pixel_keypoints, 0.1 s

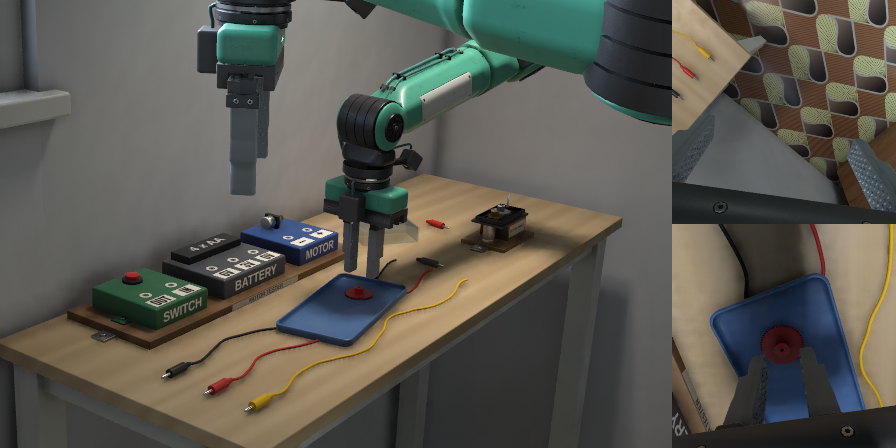R 37 59 1489, -5 95 32, 82 22 -53, 27. L -75 -55 909, -5 95 31, -2 31 -95, 110. Base. Camera 572, 5 -95 -31

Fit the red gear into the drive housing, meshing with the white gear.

R530451502511565502538577502 L417197500406436500420378500 B500500500
